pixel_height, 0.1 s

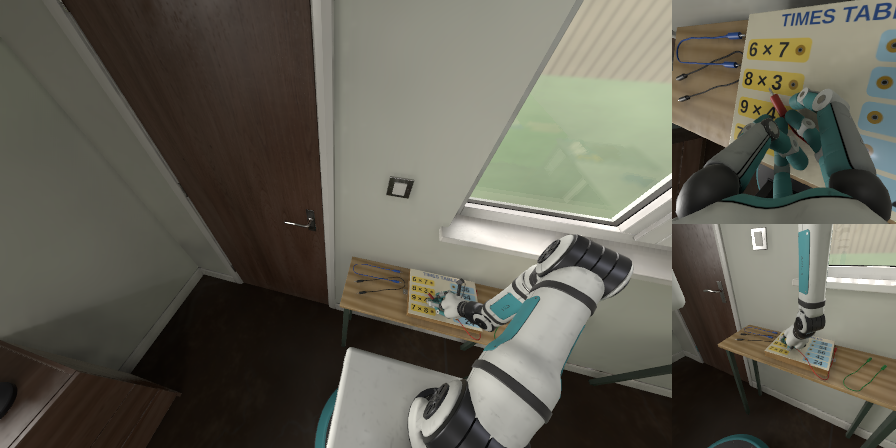R 436 956 417, -28 76 58, 34 64 -68, 15, tips 0 28 100, 23 -8 147, 8 4 144, -8 4 143, -23 -8 147. Base. Camera 1017, 0 74 67, 100 0 0

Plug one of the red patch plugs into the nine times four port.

R435297073500500500485t500500500i500500500m492500497r508499497l500500500 B500500500
